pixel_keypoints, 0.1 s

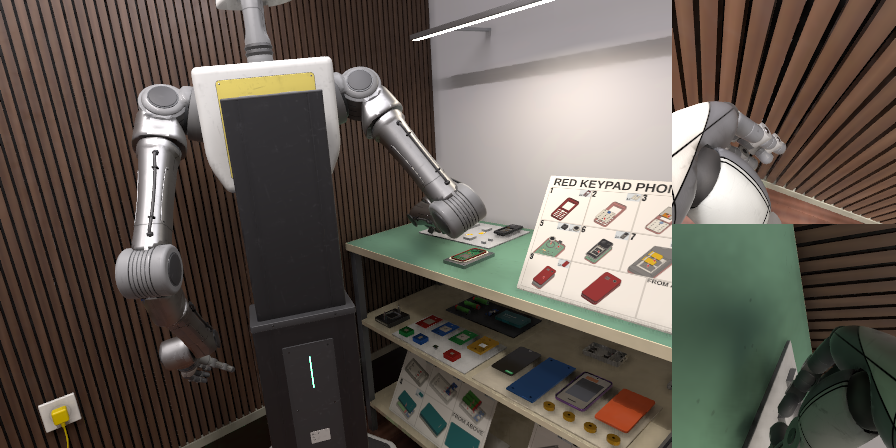R 386 28 1509, 65 52 55, -55 -18 82, 0, tips 18 39 122, 19 63 124, 7 47 75, -11 44 68. L -357 440 1263, 64 45 63, 77 -31 -56, 104, tips 9 10 133, 25 -112 135, 6 -113 135, -11 -113 131. Base. Camera 1319, -11 -96 -25

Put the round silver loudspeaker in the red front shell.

R591473506609508500603505506t499493500i500507500m500500502r500500503 L348700500395711500370718500m500500500 B500500500
